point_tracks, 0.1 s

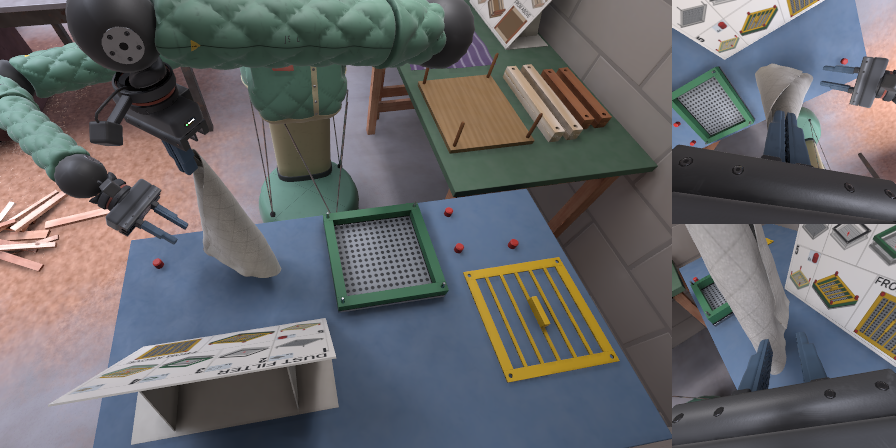R -345 16 764, 80 54 25, -36 78 -52, 30. L -232 -93 546, 0 55 83, -86 -42 28, 2. Base. Camera 833, 0 -55 -83
0: (122.8, 199.8, 0.734)
1: (182.4, 221.6, 0.777)
2: (168.8, 239.7, 0.751)
10: (152.4, 97.0, 0.446)
11: (180.2, 160.4, 0.549)
12: (190.7, 165.7, 0.543)
base: (0.000, 0.000, 0.000)

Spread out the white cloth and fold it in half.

10: (152.3, 96.9, 0.446)
11: (180.6, 160.5, 0.549)
12: (190.2, 165.4, 0.543)
